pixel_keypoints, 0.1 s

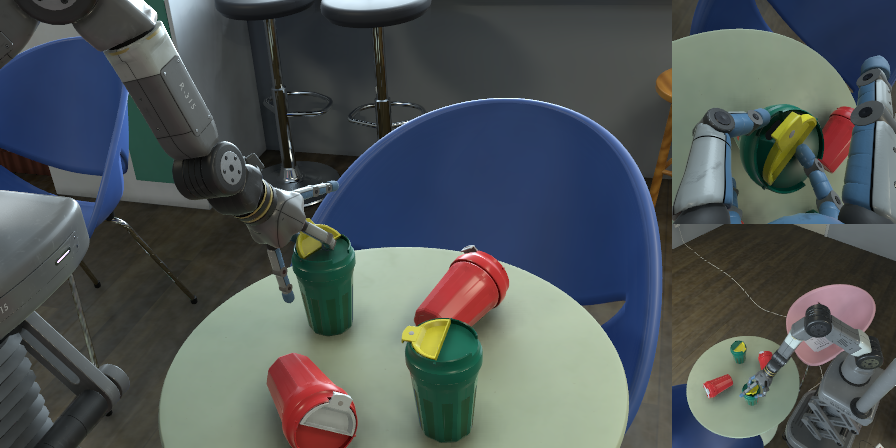R -33 24 1157, 51 38 77, 78 17 -60, 37, tips 0 -26 122, 85 0 118, 0 24 120, -85 0 118. Camera 1462, -9 -86 -51

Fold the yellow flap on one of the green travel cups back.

R425466497463516492488523498t500505498i499500501m500493498r501500501
